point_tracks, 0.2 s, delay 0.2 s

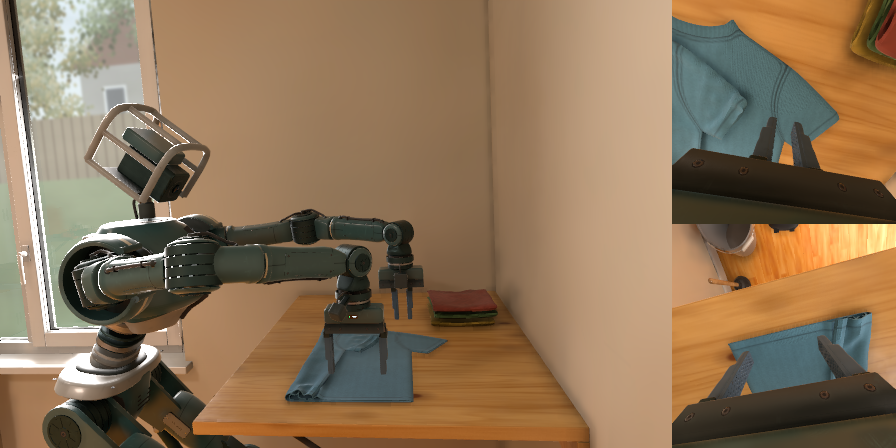R 41 277 974, 5 99 10, -99 4 16, 90. L 172 229 1279, 7 99 10, 99 -6 -15, 22. Base. Camera 451, -6 -99 -11
0: (353.1, 305.3, 0.961)
1: (384.6, 365.8, 0.965)
2: (328.3, 365.4, 0.982)
10: (399.5, 266.7, 1.267)
11: (410.6, 312.7, 1.276)
12: (394.0, 313.2, 1.283)
base: (0.000, 0.000, 0.000)

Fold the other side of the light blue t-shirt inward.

0: (353.4, 305.5, 0.961)
1: (385.0, 366.1, 0.965)
2: (328.6, 365.6, 0.982)
10: (399.9, 266.9, 1.267)
11: (410.9, 312.9, 1.276)
12: (394.3, 313.4, 1.283)
base: (0.064, 0.000, 0.000)
